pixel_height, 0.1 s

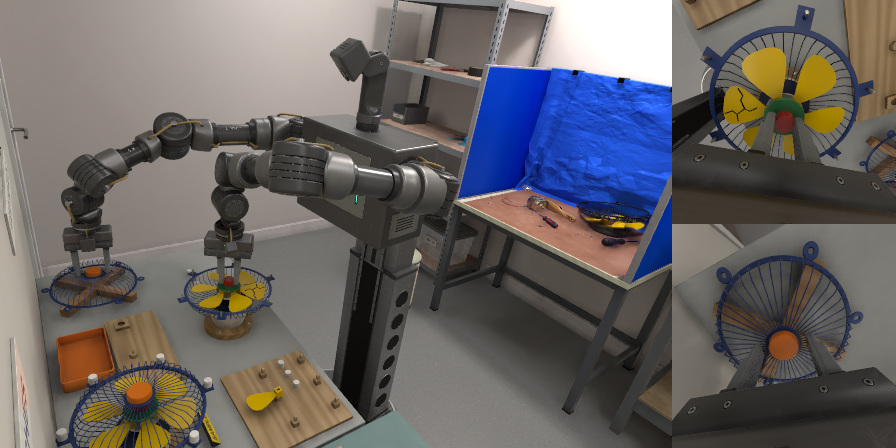R -588 695 1048, 0 100 0, 91 0 41, 60. L -201 624 956, 0 100 0, -100 0 -3, 25. Base. Camera 768, 5 42 91, 99 -11 0

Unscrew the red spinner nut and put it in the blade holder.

R092268073500500500500 L228277146500438500475 B500500500
